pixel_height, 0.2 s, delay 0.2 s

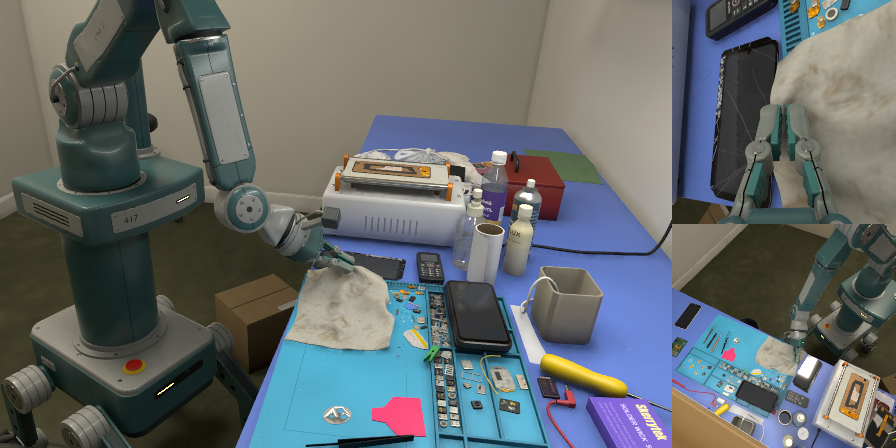R 32 435 771, 80 57 20, -13 50 -86, 3. Base. Camera 474, 2 43 90, 100 -4 0

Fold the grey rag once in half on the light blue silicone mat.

R345260051536500495503 B500500500
